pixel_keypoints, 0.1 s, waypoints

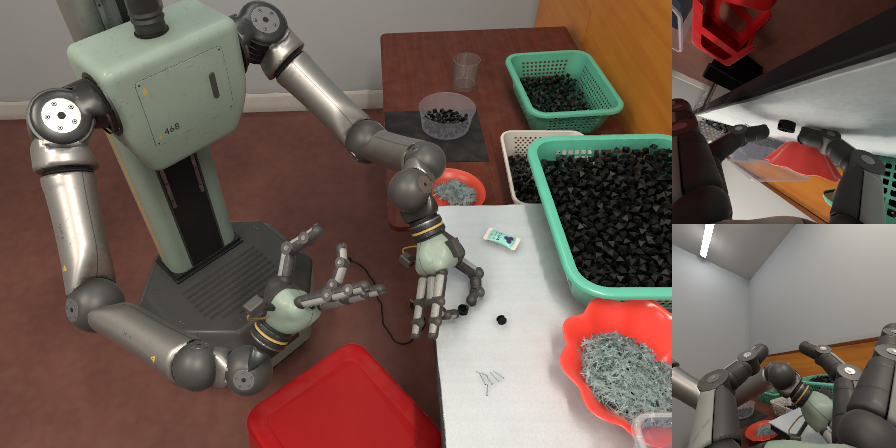R -14 30 809, 52 -84 -13, 68 50 -54, 35, tips 0 -28 145, 23 103 129, 0 25 147, -23 103 129. L 227 154 953, 42 91 4, 76 -37 53, 30, tips 0 25 129, 23 -100 131, 0 -23 131, -23 -101 131. Camera 813, -6 -70 -72

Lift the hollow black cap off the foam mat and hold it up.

R448626499479516499501542502t500501500i500500499m500500500r500500499 L602536491638618501617639499t500501500i500499499m500500500r500498498
